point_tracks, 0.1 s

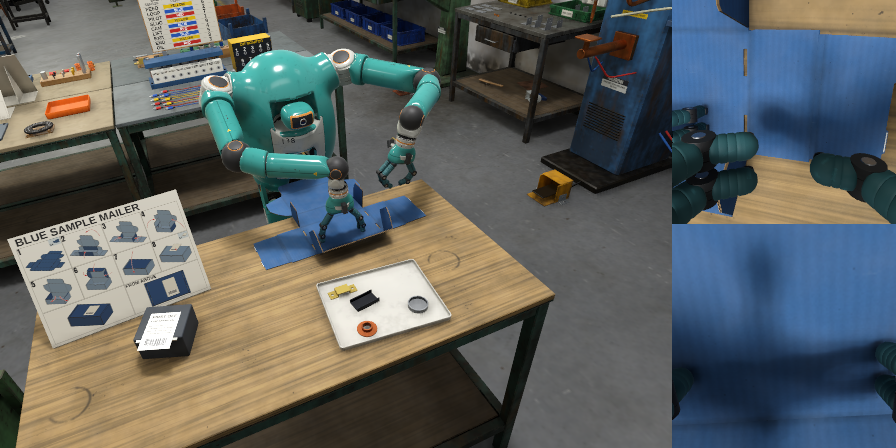R 20 27 1478, 8 80 59, 91 -29 28, 119, tips 0 -68 145, 12 66 147, -12 68 146. L 188 -124 1489, -15 81 57, 91 -12 40, 29, tips 0 24 129, 12 -22 130, -12 -23 131. Base. Camera 1739, -7 -80 -59
0: (338.4, 200.4, 1.408)
1: (321.3, 238.0, 1.459)
2: (360.5, 225.1, 1.498)
3: (0.000, -0.068, 0.145)
4: (0.012, 0.066, 0.147)
5: (-0.012, 0.068, 0.146)
10: (401.7, 151.5, 1.420)
11: (399.6, 184.0, 1.499)
12: (386.6, 185.3, 1.479)
13: (0.000, 0.024, 0.129)
14: (0.012, -0.022, 0.130)
15: (-0.012, -0.023, 0.131)
base: (0.000, 0.000, 0.000)

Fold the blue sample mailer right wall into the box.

0: (339.9, 203.1, 1.418)
1: (321.1, 240.0, 1.466)
2: (360.3, 228.8, 1.508)
3: (0.000, -0.069, 0.145)
4: (0.012, 0.067, 0.148)
10: (402.2, 151.8, 1.419)
11: (400.0, 184.3, 1.498)
12: (387.0, 185.6, 1.478)
13: (0.000, 0.023, 0.129)
14: (0.012, -0.023, 0.130)
